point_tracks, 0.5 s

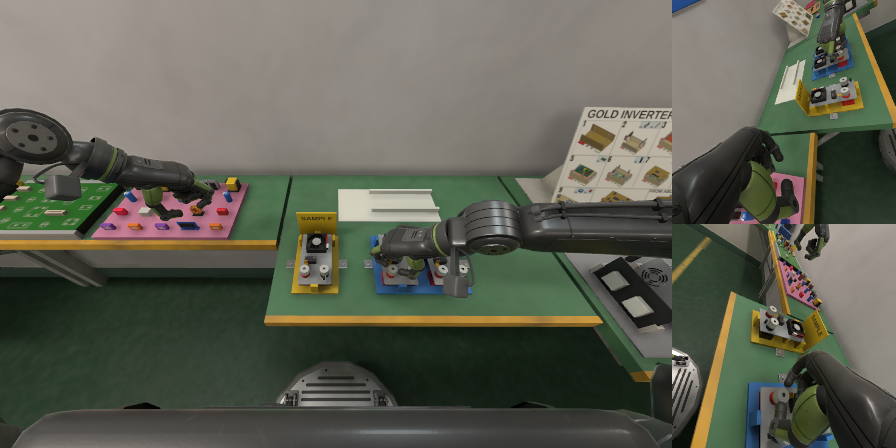R 126 101 498, 0 64 77, -86 -38 32, 13, tips 18 27 107, 17 65 108, 6 45 63, -10 43 56, -22 42 51. L -303 -24 472, 0 64 76, -82 44 -37, 15, tips 17 -26 106, 17 -68 108, 6 -44 74, -10 -40 66, -21 -39 60. Base. Head 0 50. Camera 495, 0 -64 -77
0: (404.3, 236.1, 0.406)
1: (398.6, 271.8, 0.492)
2: (384.7, 265.2, 0.503)
3: (0.018, 0.027, 0.107)
4: (0.017, 0.065, 0.108)
5: (0.006, 0.045, 0.063)
6: (-0.010, 0.043, 0.056)
7: (-0.022, 0.042, 0.051)
10: (156.4, 163.0, 0.380)
11: (182.3, 214.9, 0.466)
12: (199.7, 208.0, 0.478)
13: (0.017, -0.026, 0.106)
14: (0.017, -0.068, 0.108)
15: (0.006, -0.044, 0.074)
16: (-0.010, -0.040, 0.066)
17: (-0.021, -0.039, 0.060)
base: (0.000, 0.000, 0.000)
head: (-0.002, 0.872)

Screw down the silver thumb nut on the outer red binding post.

0: (402.9, 235.9, 0.406)
1: (397.5, 267.2, 0.500)
2: (383.6, 269.1, 0.497)
3: (0.018, 0.028, 0.107)
4: (0.017, 0.066, 0.108)
5: (0.006, 0.044, 0.073)
6: (-0.010, 0.042, 0.064)
7: (-0.022, 0.040, 0.058)
10: (156.4, 163.0, 0.381)
11: (182.3, 214.9, 0.466)
12: (199.8, 207.9, 0.479)
17: (-0.021, -0.039, 0.059)
